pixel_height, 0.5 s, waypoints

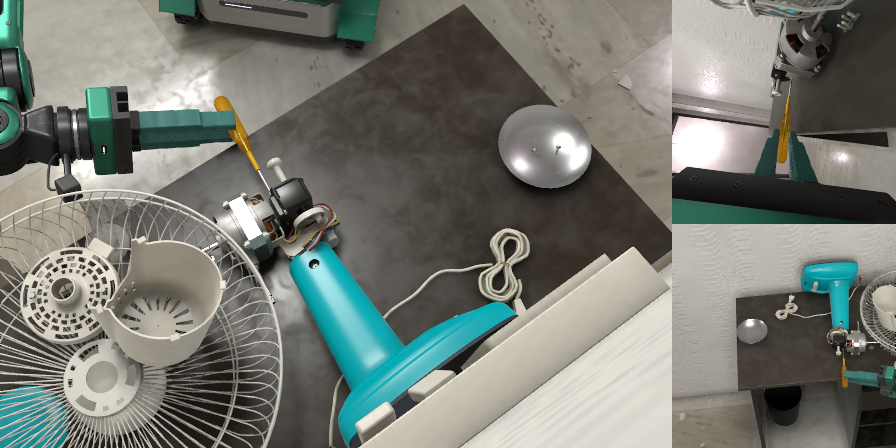R -147 869 455, 96 23 18, -21 97 -11, 17. Camera 901, 0 94 35, 100 0 0

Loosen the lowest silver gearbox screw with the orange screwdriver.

R227126036468501556491
